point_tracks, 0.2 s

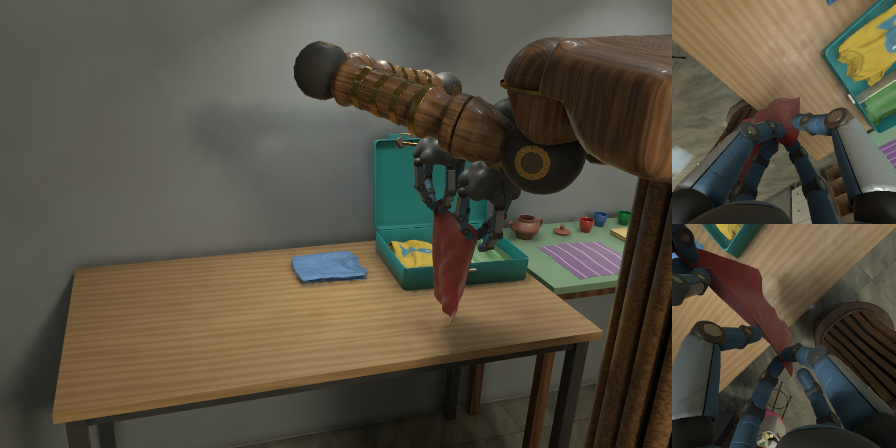R 311 20 1461, -13 82 56, 26 57 -78, 78, tips 0 -55 179, 9 -1 178, 0 43 179, -10 -1 178. L 254 -51 1632, -1 95 32, -29 -31 91, 39, tips 0 30 179, 10 0 178, 1 -28 179, -9 0 178. Base. Camera 872, 3 -93 -37
0: (487.7, 186.5, 1.394)
1: (464.7, 219.7, 1.499)
2: (483.4, 245.1, 1.423)
3: (0.000, -0.055, 0.179)
4: (0.009, -0.001, 0.178)
5: (0.000, 0.043, 0.179)
6: (-0.010, -0.001, 0.178)
10: (439.3, 155.8, 1.593)
11: (431.6, 199.4, 1.659)
12: (441.6, 206.0, 1.606)
13: (0.000, 0.030, 0.179)
14: (0.010, 0.000, 0.178)
15: (0.001, -0.028, 0.179)
16: (-0.009, 0.000, 0.178)
base: (0.000, 0.000, 0.000)

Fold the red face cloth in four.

0: (487.7, 186.2, 1.402)
1: (464.8, 219.6, 1.506)
2: (483.4, 244.6, 1.429)
4: (0.003, 0.000, 0.174)
6: (-0.003, 0.000, 0.174)
10: (439.6, 156.1, 1.601)
11: (431.9, 199.7, 1.666)
12: (441.7, 206.2, 1.613)
14: (0.003, 0.000, 0.174)
15: (0.000, -0.027, 0.179)
16: (-0.005, 0.000, 0.176)
base: (0.002, 0.000, -0.001)
